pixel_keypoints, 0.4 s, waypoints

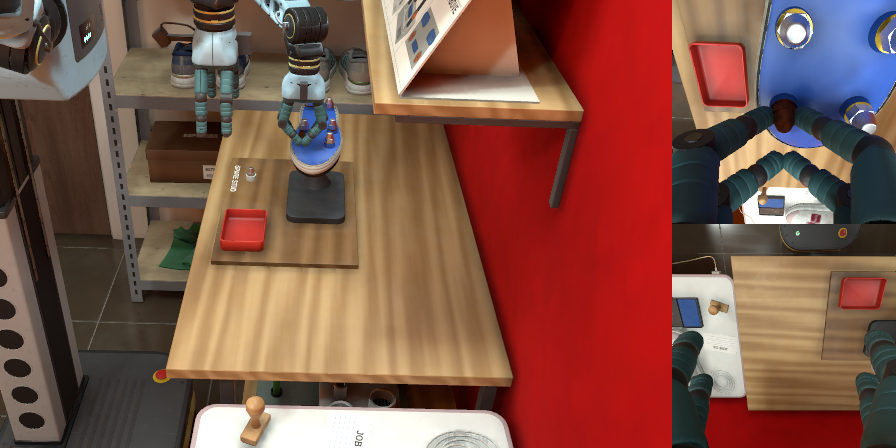R -183 -180 1164, -5 82 57, -2 -57 82, 112, tips 19 -66 131, 19 66 131, -19 66 131, -19 -66 131. L -67 -172 1482, -5 89 45, 100 2 6, 12, tips 19 14 130, 19 -14 131, -19 -7 128, -19 6 128. Base. Camera 940, 5 -82 -57

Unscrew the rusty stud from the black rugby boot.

R379216500378356500387300500 L467281501475364509470369501t500492497i500513495m500504498r500495498 B500500500
